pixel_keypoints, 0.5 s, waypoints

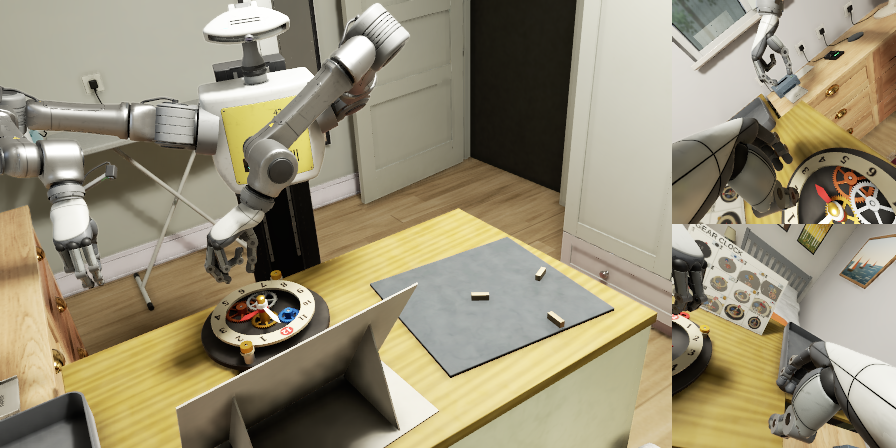R -472 96 1098, 12 87 47, 25 44 -86, 38, tips 14 23 134, 26 78 135, 7 78 136, -11 43 71. L -197 92 1113, 11 87 48, 90 -30 32, 33, tips 15 -26 134, 26 -75 136, 6 -75 136, -11 -43 71. Base. Camera 762, -11 -87 -48

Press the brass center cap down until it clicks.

R240491500262559502259584498t500500500i500500500m500501500r500500499 L381493488405566488383578490t500499500i500500500m500500500r500500499 B500500500
